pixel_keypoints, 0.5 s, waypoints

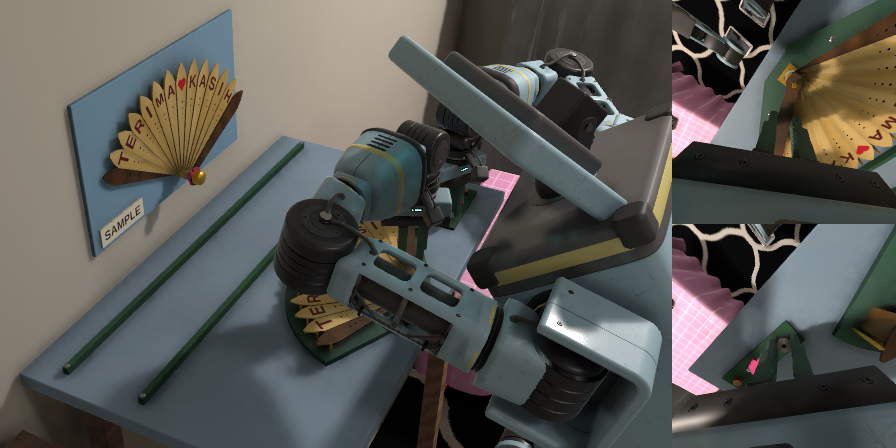R 216 -24 1588, -3 82 57, -82 31 -48, 18. L 127 51 1407, -2 82 57, -100 -2 -1, 18. Base. Camera 1700, 3 -82 -57

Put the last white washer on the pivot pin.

R618399500617477499606484501 L579455500559543500588544500 B500500500
